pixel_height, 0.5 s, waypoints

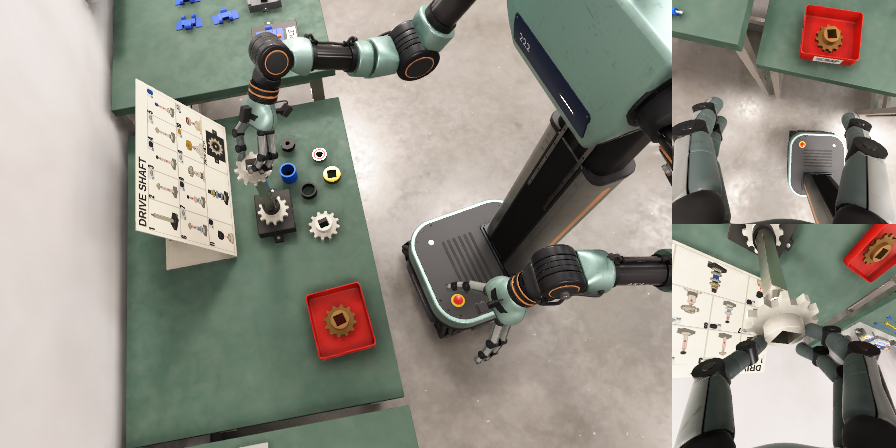R -251 862 523, -33 80 -51, 71 -14 -69, 35, tips 0 -27 145, 12 30 147, -12 21 145. L 198 952 186, -47 87 -16, -32 0 95, 126, tips 0 75 145, 12 -74 147, -12 -74 147. Base. Camera 1155, -7 92 39, 100 7 0

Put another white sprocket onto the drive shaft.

R260186169499500498485t500507498i500489498m500501500 B500500500
